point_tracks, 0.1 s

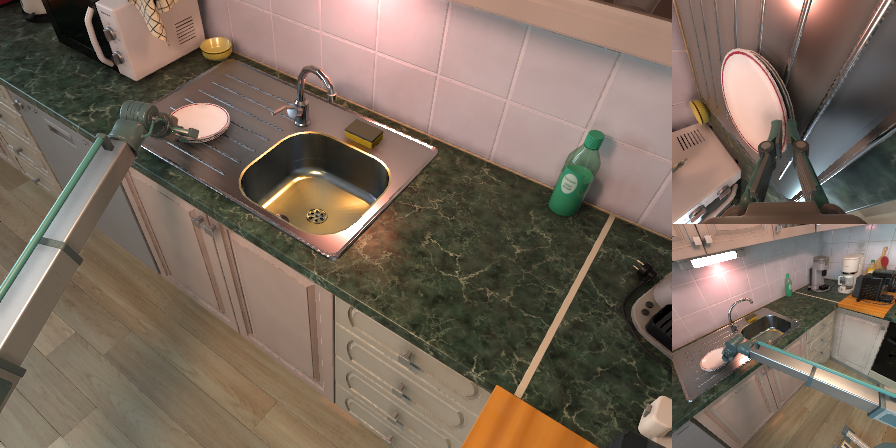R -446 -255 1472, 16 5 99, -19 98 -1, 4. Base. Camera 959, 0 -67 -74
0: (161.0, 125.5, 1.354)
1: (182.6, 131.2, 1.472)
2: (181.0, 139.3, 1.472)
base: (0.000, 0.000, 0.000)

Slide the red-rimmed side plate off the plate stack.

0: (159.4, 132.6, 1.351)
1: (181.8, 130.9, 1.467)
2: (181.0, 137.8, 1.470)
